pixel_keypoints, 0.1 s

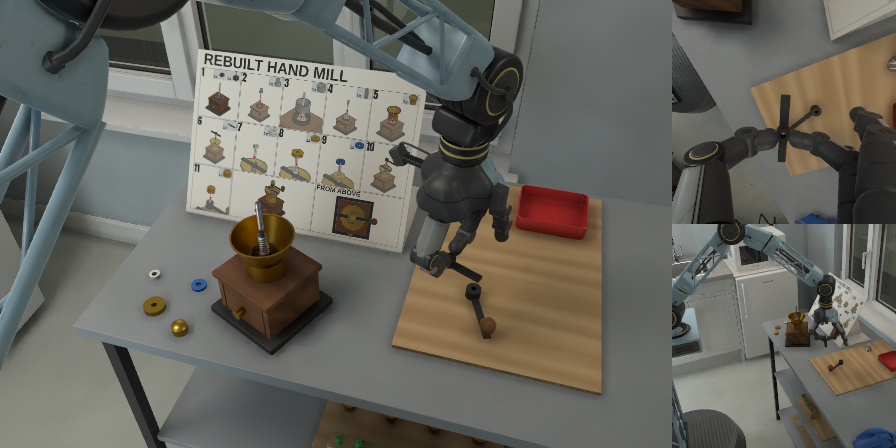R 159 46 882, 2 75 66, 65 -51 56, 12, tips 0 -19 158, 30 95 177, 0 16 160, -30 96 176. Base. Camera 769, -3 -75 -66

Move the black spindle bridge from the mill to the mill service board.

R655476513640578516647566508t500504497i500500500m500492496r500500500
